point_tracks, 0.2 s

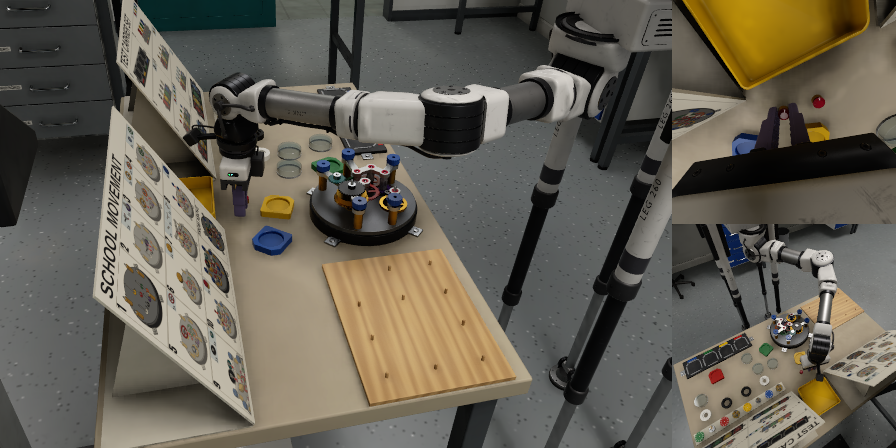R -178 -33 1145, -5 79 61, 2 -61 79, 15. Base. Camera 702, 4 -79 -61
0: (236.7, 149.9, 1.072)
1: (238.5, 210.7, 1.131)
2: (241.2, 199.8, 1.159)
base: (0.000, 0.000, 0.000)

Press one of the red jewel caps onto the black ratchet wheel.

0: (235.9, 140.8, 1.061)
1: (238.4, 200.4, 1.127)
2: (240.0, 194.1, 1.143)
